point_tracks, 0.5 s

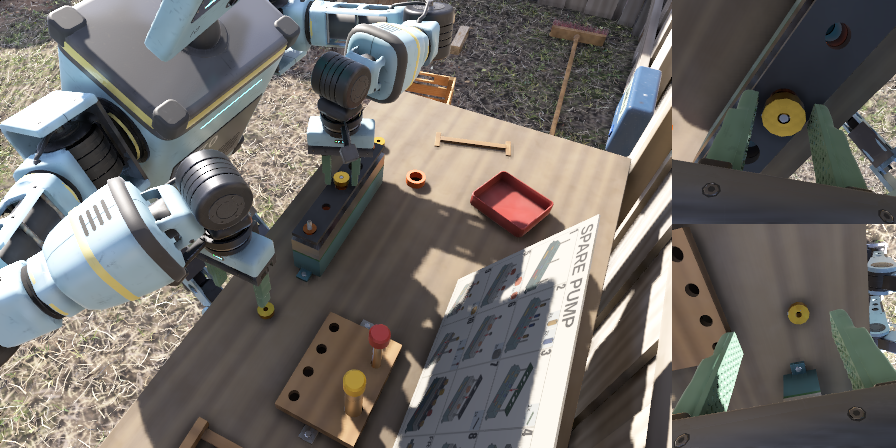R -139 93 731, 0 64 77, -88 -36 30, 66. L 10 -87 923, 1 64 77, -100 -6 6, 38. Base. Camera 784, -1 -64 -77
0: (226.3, 236.0, 0.639)
1: (265.0, 298.1, 0.719)
2: (216.5, 274.9, 0.744)
10: (340.3, 124.9, 0.831)
11: (324.9, 175.3, 0.925)
12: (356.1, 177.0, 0.921)
base: (0.000, 0.000, 0.000)

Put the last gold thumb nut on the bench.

0: (226.1, 236.0, 0.639)
1: (264.8, 298.2, 0.718)
2: (216.3, 274.9, 0.744)
10: (340.1, 125.2, 0.830)
11: (335.1, 175.9, 0.924)
12: (345.9, 176.4, 0.923)
